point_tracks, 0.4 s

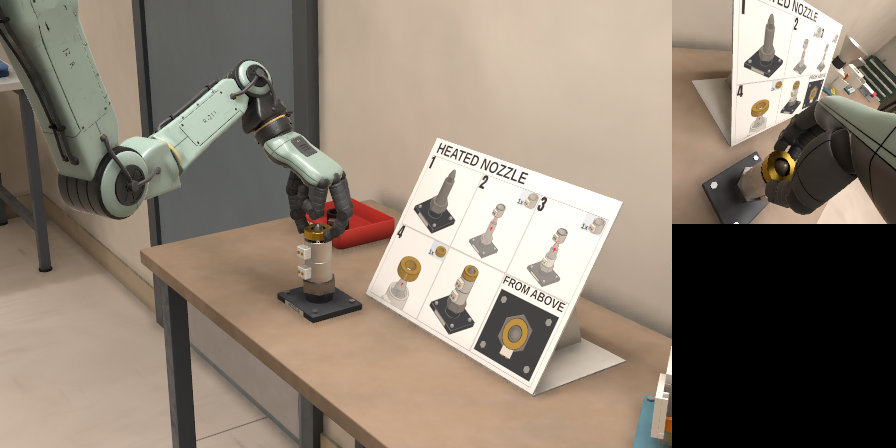R -31 4 1645, 1 94 35, 86 17 -48, 37, tips 20 28 148, 31 84 149, 8 85 149, -14 51 68. Camera 1561, -1 -94 -34
0: (315.8, 156.8, 1.604)
1: (302.5, 222.6, 1.659)
2: (331.4, 228.3, 1.632)
3: (0.020, 0.028, 0.148)
4: (0.031, 0.084, 0.149)
5: (0.008, 0.085, 0.149)
6: (-0.014, 0.051, 0.068)

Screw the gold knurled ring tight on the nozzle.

0: (315.6, 156.9, 1.603)
1: (307.8, 222.8, 1.658)
2: (325.7, 228.6, 1.630)
3: (0.022, 0.055, 0.141)
4: (0.029, 0.071, 0.146)
5: (0.008, 0.071, 0.145)
